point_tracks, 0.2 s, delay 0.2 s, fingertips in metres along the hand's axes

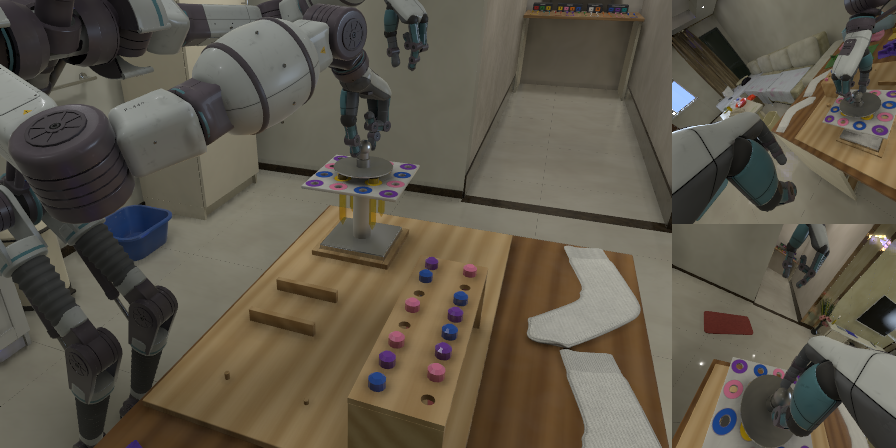R 57 -158 1041, -1 89 46, 67 -33 66, 18, tips 21 31 153, 24 83 155, 9 55 87. L 162 -389 1254, 1 89 45, -63 -34 70, 17, tips 22 -32 153, 23 -85 155, 9 -54 93. Base. Camera 571, -1 -89 -45
0: (365.7, 81.4, 0.986)
1: (357.5, 145.1, 1.029)
2: (369.6, 140.7, 1.054)
3 thumb: (0.021, 0.031, 0.153)
4 index: (0.024, 0.083, 0.155)
5 middle: (0.009, 0.055, 0.087)
10: (405.5, 5.1, 1.200)
11: (397.5, 58.4, 1.267)
12: (408.8, 60.4, 1.241)
13 thumb: (0.022, -0.032, 0.153)
14 index: (0.023, -0.085, 0.155)
15 middle: (0.009, -0.054, 0.093)
base: (0.000, 0.000, 0.000)

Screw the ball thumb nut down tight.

0: (365.8, 81.4, 0.987)
1: (359.8, 144.3, 1.034)
2: (367.4, 141.5, 1.049)
3 thumb: (0.001, 0.041, 0.153)
4 index: (0.042, 0.072, 0.155)
10: (405.6, 5.2, 1.200)
11: (397.7, 58.6, 1.267)
12: (408.9, 60.6, 1.241)
